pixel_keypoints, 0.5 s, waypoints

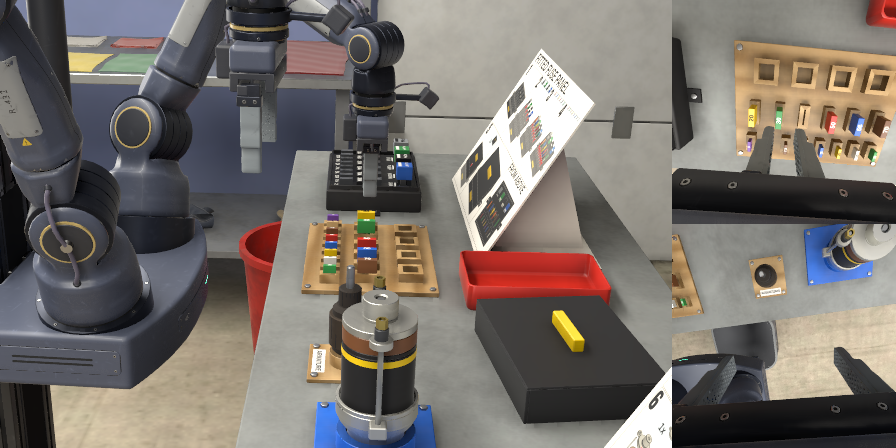R -85 -87 1072, -2 93 36, -7 36 -93, 110. L 54 -61 1529, -2 93 36, -2 36 -93, 22. Base. Camera 596, 2 -93 -36

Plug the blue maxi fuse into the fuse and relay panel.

R423221500 L533385438531507439531492440 B500500500
